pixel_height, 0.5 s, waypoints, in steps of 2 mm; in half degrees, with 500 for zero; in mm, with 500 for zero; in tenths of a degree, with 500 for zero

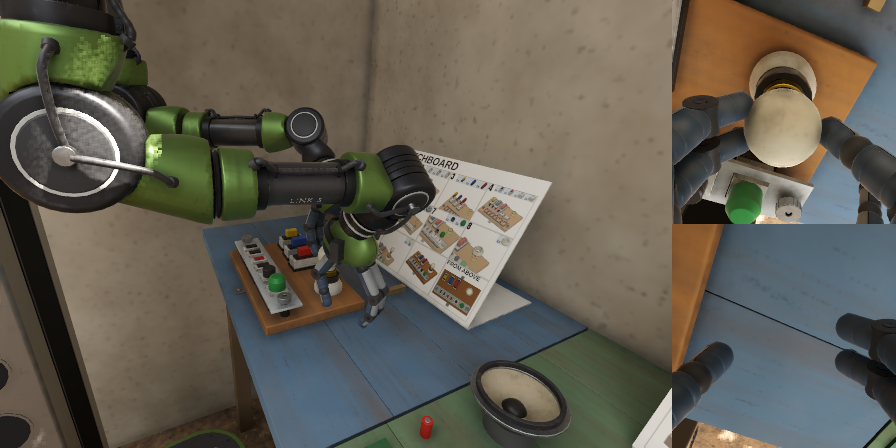R 28 335 484, -1 100 0, 84 1 -55, 60, tips 0 -39 145, 12 38 147, -12 38 147. L -4 302 620, 0 100 1, 68 1 -74, 36, tips 0 27 145, 12 -26 146, -12 -26 146. Base. Camera 1226, 1 36 93, 100 -3 0

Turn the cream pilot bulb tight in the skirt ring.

R345305446499500500501t500500500i500500500m500500500 L329251462499538500485t500484495i500513497m500512496 B500500500
